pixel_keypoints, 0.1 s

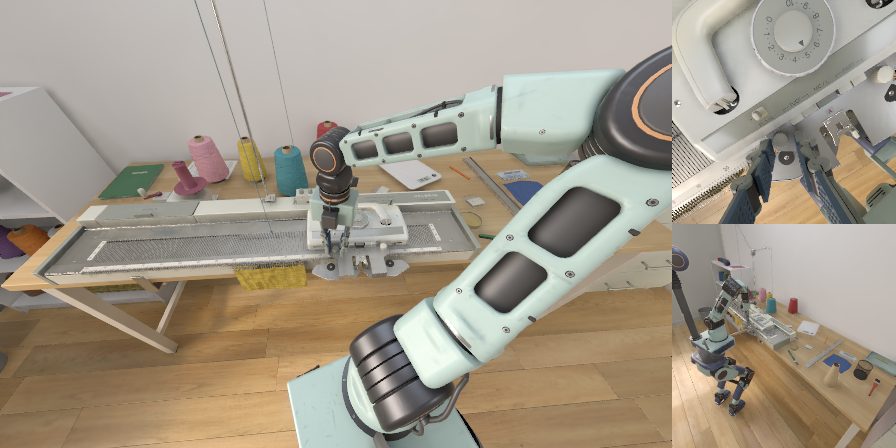R -2 63 600, 0 69 73, 97 18 -17, 27. Base. Camera 526, 0 -69 -72

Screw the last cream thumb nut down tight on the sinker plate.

R498486499488530501508536498 B500500500
